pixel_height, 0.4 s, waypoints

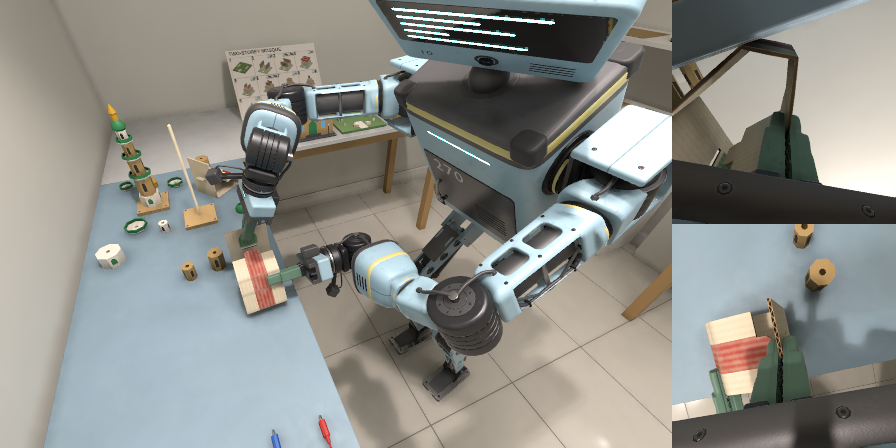R -198 482 532, -35 94 -6, -40 -9 91, 2. L -139 553 463, -91 0 -41, 35 -51 -78, 2. Base. Camera 626, 0 65 76, 100 0 0

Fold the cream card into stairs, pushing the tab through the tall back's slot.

R246235144500501499498 L272278071500500501498 B500500500
